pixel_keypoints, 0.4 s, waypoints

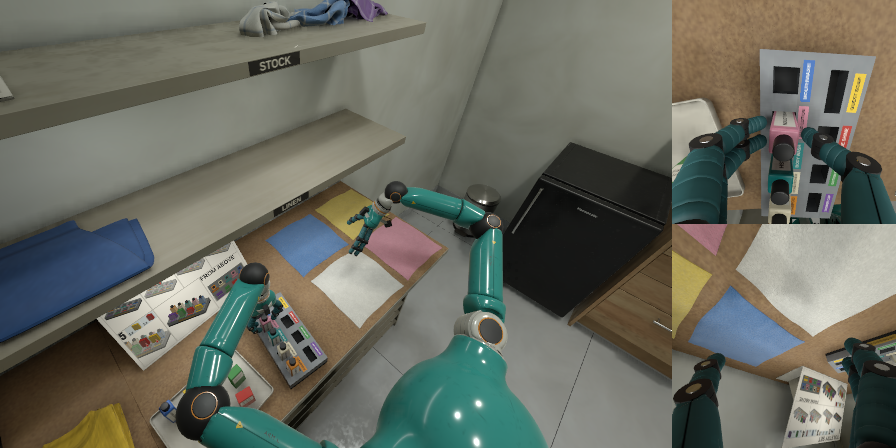R 59 43 1090, -56 62 55, 8 70 -71, 126, tips 0 -75 146, 12 74 147, -12 74 147. L -219 301 932, -4 71 70, 79 -40 46, 37, tips 0 28 146, 12 -27 147, -12 -27 147. Base. Camera 949, 5 -71 -70

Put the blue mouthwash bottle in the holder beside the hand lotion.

R536485500 L421596451436622459417639453t500500500i500500500m500500500 B500500500
